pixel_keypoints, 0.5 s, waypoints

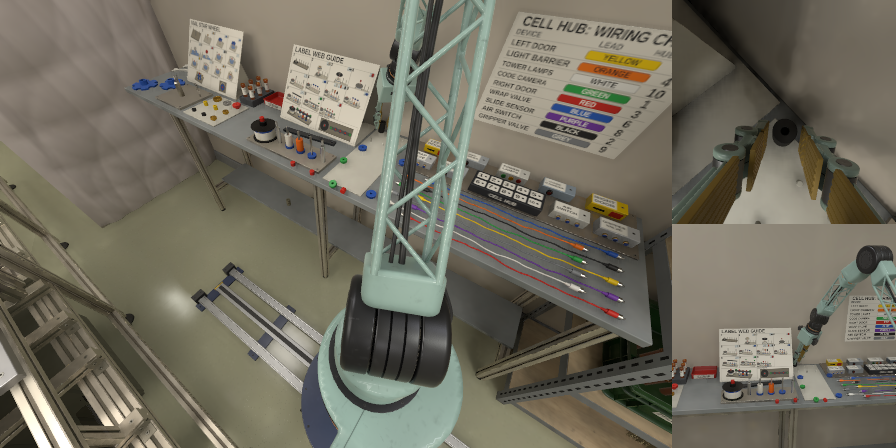R 203 -433 1071, -3 25 97, 100 -7 5, 38. Base. Camera 612, 0 -63 -77

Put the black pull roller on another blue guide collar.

R553318503542348503550348502 B500500500
